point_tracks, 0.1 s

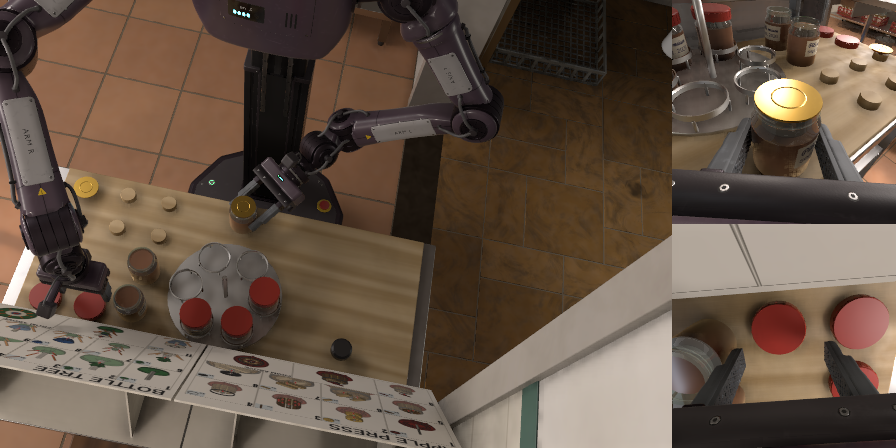R -482 129 1299, -13 42 90, -98 -20 -5, 74. L -193 -21 1432, -75 66 -4, -64 -72 25, 57. Base. Camera 2227, 13 -42 -90
0: (69.8, 267.6, 1.191)
1: (108.4, 294.7, 1.301)
2: (59.4, 285.3, 1.297)
10: (286.9, 176.1, 1.436)
11: (233.0, 200.2, 1.442)
12: (255.1, 226.3, 1.422)
base: (0.000, 0.000, 0.000)

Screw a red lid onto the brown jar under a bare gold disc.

0: (71.5, 273.2, 1.195)
1: (109.5, 300.6, 1.305)
2: (60.7, 290.8, 1.300)
10: (287.3, 176.2, 1.437)
11: (235.2, 202.3, 1.440)
12: (253.5, 224.0, 1.424)
